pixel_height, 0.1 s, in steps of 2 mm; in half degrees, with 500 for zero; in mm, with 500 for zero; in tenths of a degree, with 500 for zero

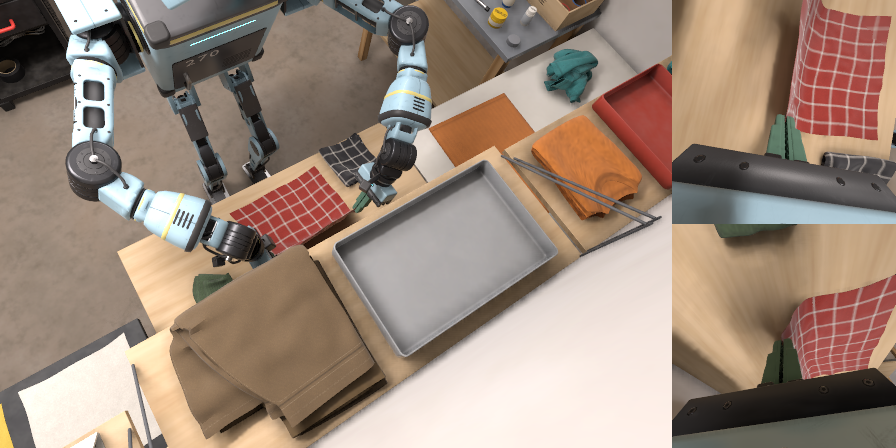R -54 1120 324, 32 94 10, -53 9 84, 2. L 180 1116 476, -34 89 -31, -53 9 84, 2. Base. Camera 1988, 10 93 35, 99 -10 0

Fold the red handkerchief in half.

R264248437494500498499 L352197439496500495498
